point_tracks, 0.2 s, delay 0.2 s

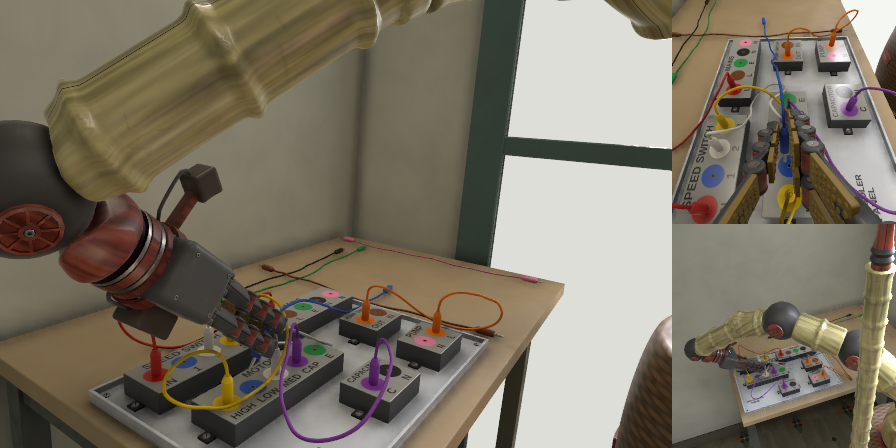R -80 111 512, 39 47 79, 84 16 -52, 9. Camera 316, 6 -97 -22
0: (186.4, 286.1, 0.418)
1: (248.2, 324.8, 0.520)
2: (269.6, 332.4, 0.505)

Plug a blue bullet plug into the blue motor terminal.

0: (188.6, 294.0, 0.418)
1: (253.0, 333.0, 0.517)
2: (267.6, 338.3, 0.507)
